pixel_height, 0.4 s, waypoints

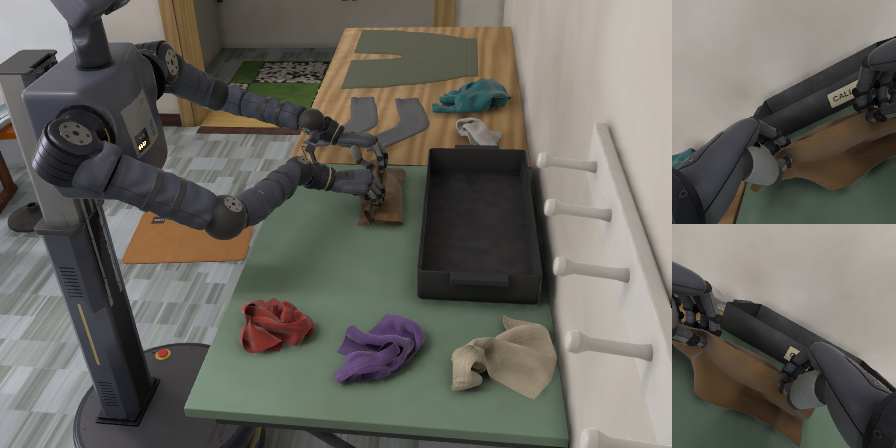R 39 973 1576, 45 87 20, 89 -45 -6, 0, tips 14 49 120, 17 60 126, 4 55 124, -13 51 122, -27 54 109. L 53 974 1721, 40 88 -26, -90 43 7, 0, tips 19 -48 120, 26 -60 126, 4 -56 124, -13 -53 122, -28 -55 109. Base. Camera 1019, -3 55 83, 100 6 0

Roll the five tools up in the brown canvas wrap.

R378193061500497515500t505523486i502477491m501492496r500501500l500500500 L381165061502500516500t501476486i494521490m500510496r500502500l500500500 B500500500
